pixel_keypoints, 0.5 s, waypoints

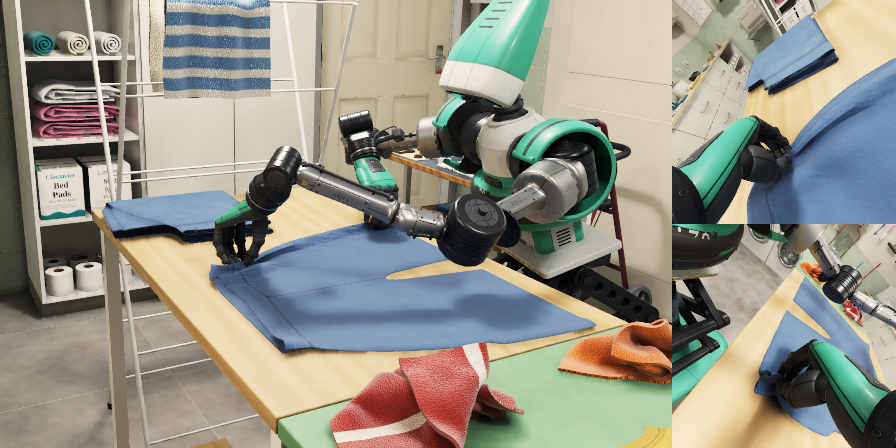R 98 -6 1598, -3 96 28, 46 27 -85, 0, tips 16 45 122, 21 59 125, 4 58 125, -12 54 122, -28 55 109. L -162 69 1351, -4 96 29, 74 22 -63, 0, tips 17 -46 121, 22 -60 125, 4 -58 125, -12 -55 122, -28 -56 109. Base. Camera 478, 3 -96 -29

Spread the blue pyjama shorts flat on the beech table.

R554382478548463479553467479t504528484i498480492m500490496r500500500l500500500 L414442489416541489409536489t502475486i498520492m500509496r500501500l500501500 B500500500
